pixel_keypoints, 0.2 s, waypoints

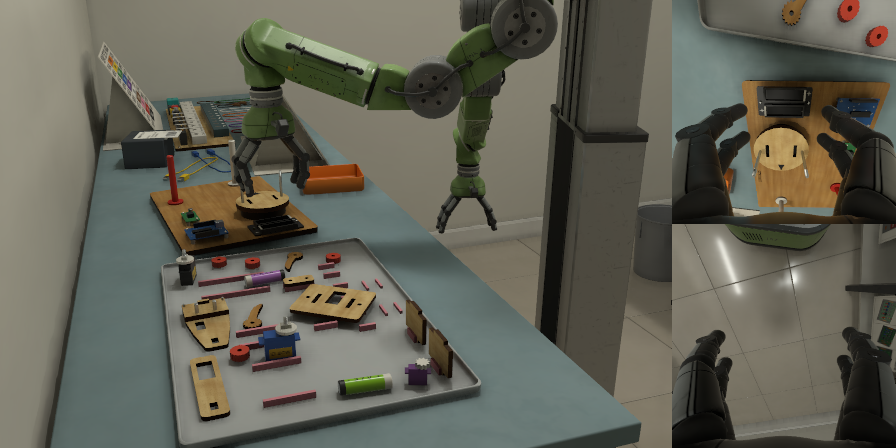R 367 4 1940, 3 93 36, -100 5 -4, 126, tips 18 -74 147, 18 74 147, -18 74 147, -18 -74 147. L -119 -77 1297, 4 93 36, -92 17 -35, 83, tips 19 49 147, 18 -49 147, -18 -49 147, -18 49 146. Base. Camera 1314, -3 -93 -36

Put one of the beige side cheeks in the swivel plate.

R630440500t500500500i500500500m500500500r500500500 L431341499408442499463429500t500501500i500499500m500500500r500501500 B500500500
